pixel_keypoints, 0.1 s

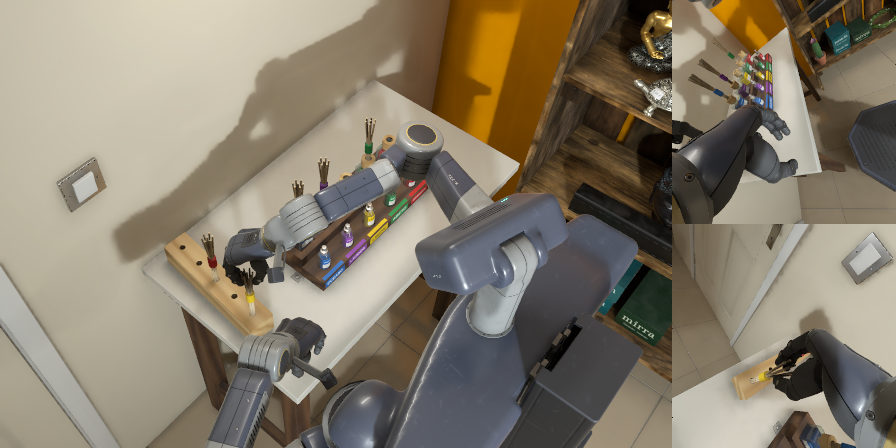R -173 107 1397, -1 60 80, -98 -16 10, 13, tips 15 32 124, 24 60 125, 6 60 125, -10 40 61, -21 40 55. L -56 258 1356, -2 59 81, -43 73 -54, 40, tips 15 -19 124, 24 -74 126, 6 -74 125, -10 -40 66, -21 -39 59. Base. Camera 1382, 1 -60 -80

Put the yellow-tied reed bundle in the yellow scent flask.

R406527500417581500407579499t501509498i499494499m500496499r500501497l500500498 L469656500464718501476683499t500500500m500500500r500500500l500500500 B500500500
